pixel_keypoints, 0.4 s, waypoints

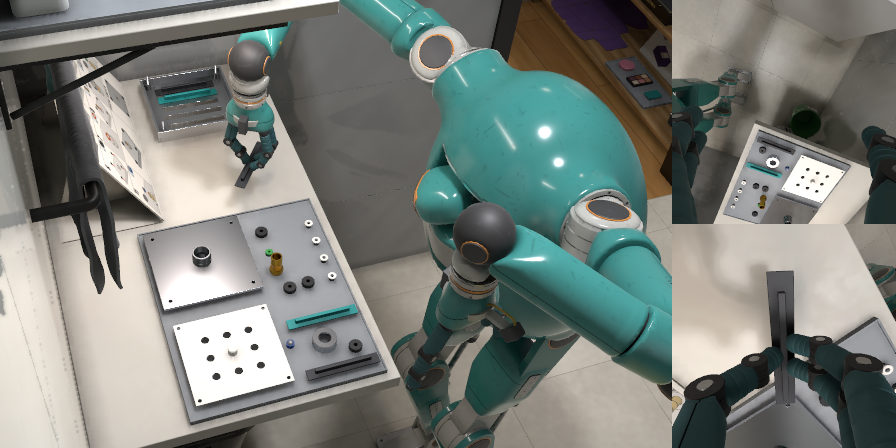R -163 -126 1819, -6 67 74, 96 23 -14, 1, tips 0 -9 145, 12 9 146, -12 9 146. L 158 169 1260, -5 67 74, -76 45 -47, 126, tips 0 75 145, 12 -74 147, -12 -74 147. Base. Camera 1350, 6 -68 -74

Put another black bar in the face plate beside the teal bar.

R381263540380332539386338538t500510495i500493497m500492497 L631605500578731500655647500 B500500500
